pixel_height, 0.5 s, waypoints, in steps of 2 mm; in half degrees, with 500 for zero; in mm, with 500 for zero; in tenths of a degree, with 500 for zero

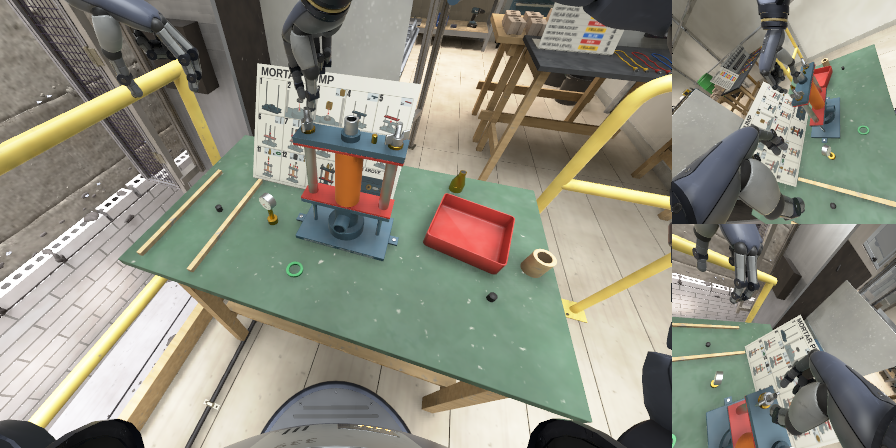R -49 184 424, 0 100 -1, -43 1 90, 15, tips 15 26 124, 15 68 125, 7 44 74, -10 41 66, -22 39 60. L -279 170 435, 0 100 0, -94 0 -34, 70, tips 15 -4 125, 24 -89 125, 7 -89 125, -10 -40 66, -21 -39 59. Base. Camera 1262, 0 77 64, 100 0 0

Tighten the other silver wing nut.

R306117521501499500499t500500500i500499500m500500500r500500500l501500500 L163084546500500500501t500500500i500499500m500499500r500500500l500499499 B500500500
